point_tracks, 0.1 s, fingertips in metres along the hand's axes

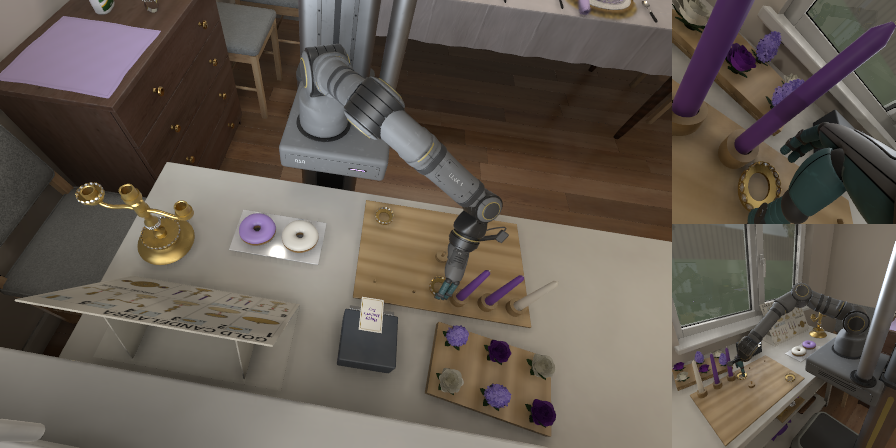R 267 142 827, -6 52 85, -40 77 -49, 65, tips 13 0 105, 18 78 105, 3 78 105. Base. Camera 1597, 5 -52 -86
0: (463.2, 260.2, 0.724)
1: (448.6, 266.4, 0.848)
2: (440.0, 296.4, 0.805)
3 thumb: (0.013, 0.000, 0.105)
4 index: (0.018, 0.078, 0.105)
5 middle: (0.003, 0.078, 0.105)
base: (0.000, 0.000, 0.000)

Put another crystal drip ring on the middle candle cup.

0: (461.5, 261.9, 0.731)
1: (447.2, 268.1, 0.855)
2: (438.8, 297.2, 0.813)
3 thumb: (0.013, 0.002, 0.105)
4 index: (0.018, 0.076, 0.105)
5 middle: (0.004, 0.077, 0.105)
